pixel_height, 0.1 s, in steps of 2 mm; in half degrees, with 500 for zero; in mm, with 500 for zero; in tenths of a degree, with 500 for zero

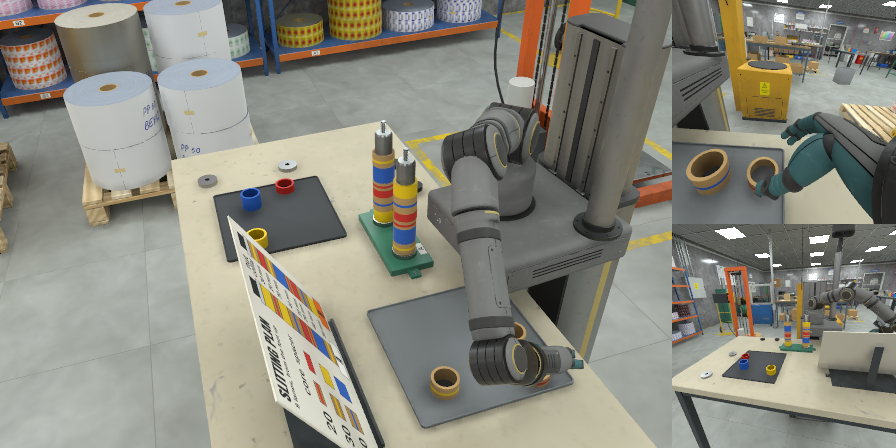R 303 787 668, 5 78 62, 100 0 -7, 64, tips 13 1 105, 17 78 105, 3 78 105. Base. Camera 1646, -3 59 81, 100 5 0

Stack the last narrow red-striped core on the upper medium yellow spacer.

R543361425499498500499t500500500i500500500 B500500500
